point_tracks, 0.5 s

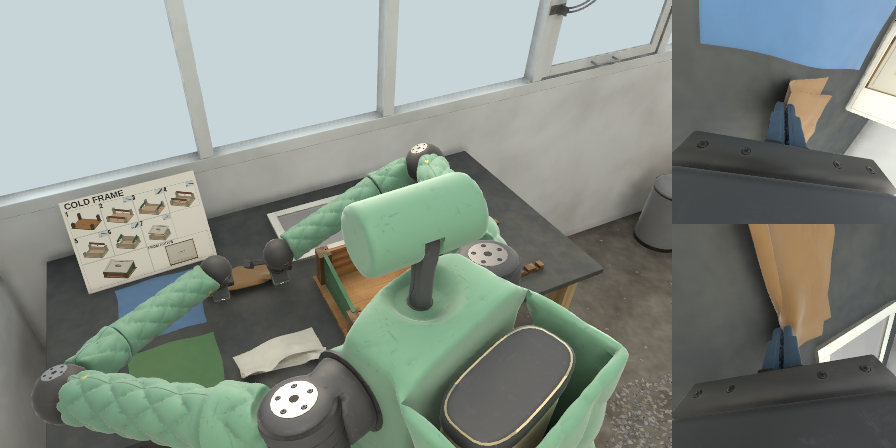R -195 169 1700, -15 40 90, -33 -88 34, 2. L -364 212 1654, -15 39 91, -32 -89 33, 2. Base. Camera 1235, -3 -77 -63
0: (276.1, 263.3, 1.591)
1: (275.3, 278.9, 1.696)
2: (273.3, 272.5, 1.704)
10: (216.6, 279.4, 1.545)
11: (217.8, 287.4, 1.658)
12: (219.5, 294.1, 1.650)
base: (0.000, 0.000, 0.000)

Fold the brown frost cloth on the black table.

0: (277.0, 266.2, 1.589)
1: (276.7, 283.4, 1.692)
2: (273.1, 271.7, 1.705)
10: (217.6, 282.6, 1.543)
11: (217.8, 287.0, 1.659)
12: (221.1, 299.1, 1.647)
